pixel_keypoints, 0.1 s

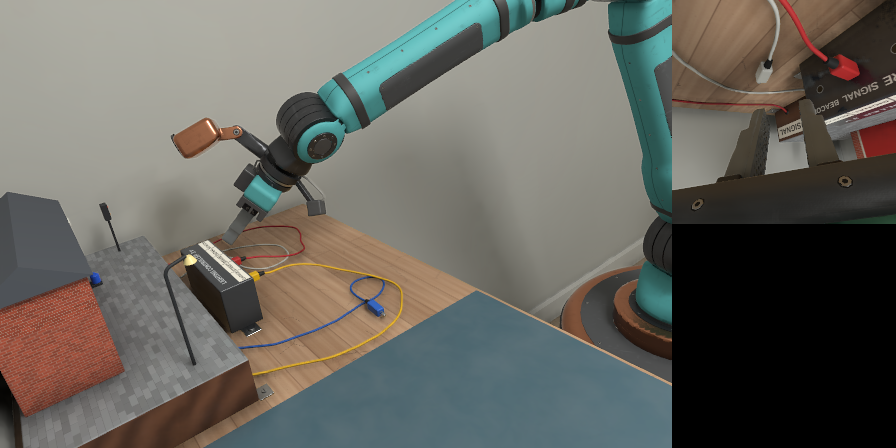R -171 12 835, -59 70 40, -11 43 -90, 28. Base. Camera 403, -14 -90 -41

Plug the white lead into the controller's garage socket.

R431440500403504514391523517 B500500500
